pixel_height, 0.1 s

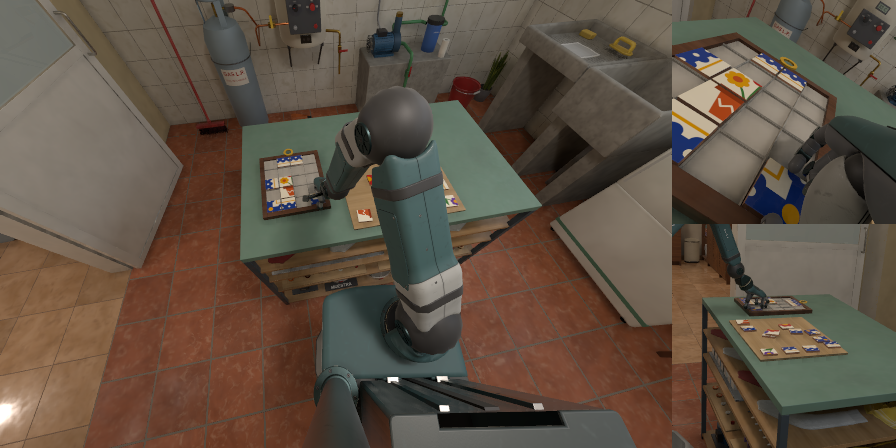R -73 706 520, -20 98 -3, -17 0 98, 29, tips 16 18 107, 16 79 109, 7 45 63. Base. Camera 723, 0 87 50, 100 0 0

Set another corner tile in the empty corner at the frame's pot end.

R317198016500500500499t500499501i500501502m500500500 B500500500
